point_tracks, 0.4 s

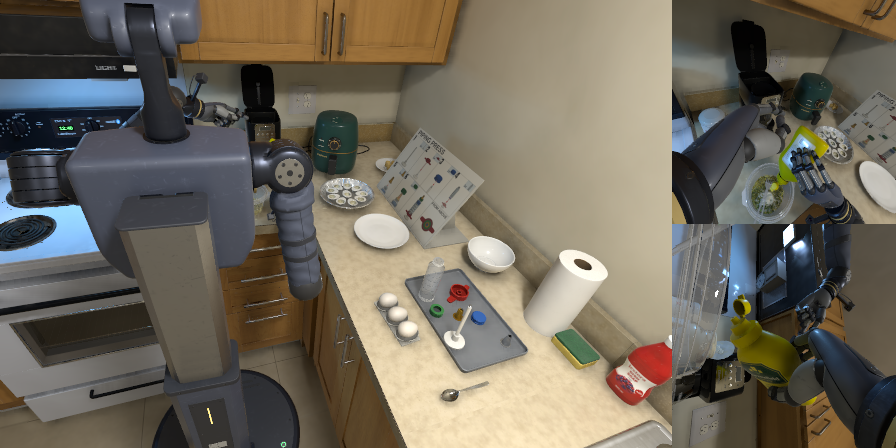R -241 -231 1265, -4 -74 67, -75 -42 -51, 45, tips 15 12 125, 21 73 126, 4 73 125, -12 71 121, -27 68 109. L -315 -316 1174, 71 56 43, 1 61 -79, 0, tips 33 -78 95, 29 -110 121, 5 -40 64, -10 -37 59, -22 -38 55. Base. Camera 1719, 9 -79 -61
0: (263.7, 180.0, 1.185)
1: (274.5, 162.4, 1.282)
2: (258.9, 152.8, 1.249)
3: (0.015, 0.012, 0.125)
4: (0.021, 0.073, 0.126)
5: (0.004, 0.073, 0.125)
6: (-0.012, 0.071, 0.121)
7: (-0.027, 0.068, 0.109)
10: (207.4, 100.9, 1.122)
11: (238.3, 127.9, 1.166)
12: (239.6, 125.5, 1.182)
13: (0.033, -0.078, 0.095)
14: (0.029, -0.110, 0.121)
15: (0.005, -0.040, 0.064)
16: (-0.010, -0.037, 0.059)
17: (-0.022, -0.038, 0.055)
base: (0.000, 0.000, 0.000)

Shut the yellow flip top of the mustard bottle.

0: (263.6, 179.8, 1.184)
1: (272.6, 161.0, 1.277)
2: (260.7, 153.7, 1.251)
3: (0.014, 0.033, 0.122)
4: (0.021, 0.064, 0.124)
5: (0.004, 0.068, 0.124)
6: (-0.012, 0.069, 0.120)
10: (207.3, 100.8, 1.121)
11: (238.2, 127.9, 1.165)
12: (239.5, 125.5, 1.181)
13: (0.033, -0.079, 0.095)
15: (0.005, -0.040, 0.065)
